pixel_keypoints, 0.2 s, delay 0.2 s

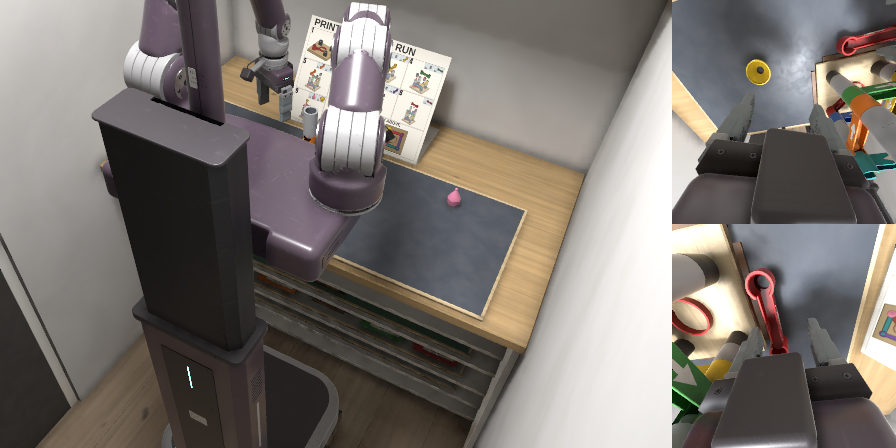R 46 -157 1607, -6 70 71, 43 -63 65, 65. L -154 -291 1541, -6 70 71, 64 57 -51, 80. Base. Camera 1111, 6 -70 -72

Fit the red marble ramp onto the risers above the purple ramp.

R520353500510423500523395500 L425296554438368553415340551 B500500500
